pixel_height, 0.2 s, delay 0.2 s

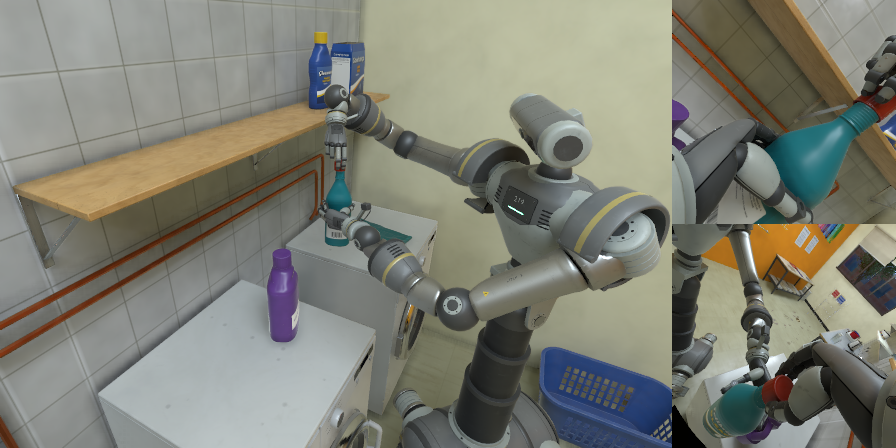R 23 380 1094, 0 100 -1, 3 -1 -100, 27, tips 13 18 104, 20 57 105, 5 58 104, -8 36 47, -19 35 43. L 18 509 1089, 8 -3 100, 100 -1 -8, 77, tips 10 10 103, 17 -82 106, 2 -79 106, -11 -79 104, -24 -78 91. Camera 910, 1 47 88, 100 -3 0

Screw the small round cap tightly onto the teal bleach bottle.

R339163530500500501485t501515497i499493498m500493498r500500500l500500501 L336203403500500500485t505454500i500519501m501511499r501506500l500503501
